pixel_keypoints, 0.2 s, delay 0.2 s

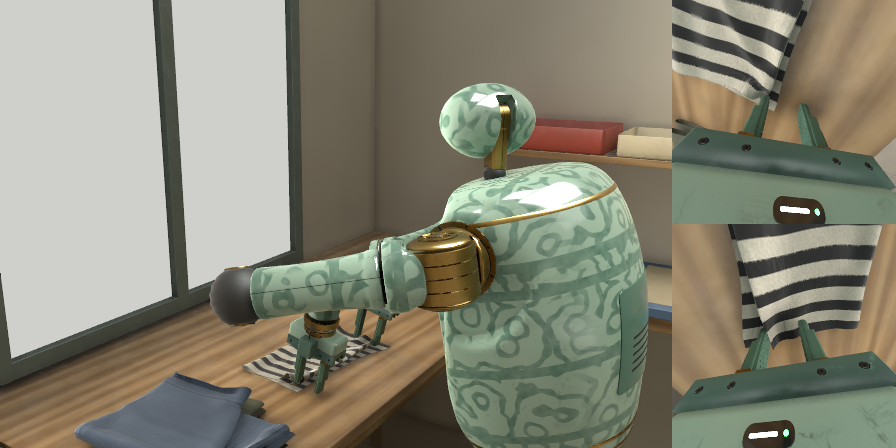R 73 260 1666, -20 91 36, -82 -35 45, 39. L -54 316 1441, -18 91 37, 82 35 -45, 40. Base. Camera 685, -1 -97 -25

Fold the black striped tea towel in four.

R542590498550667491526655495 L484647497492736490468721492 B500500500
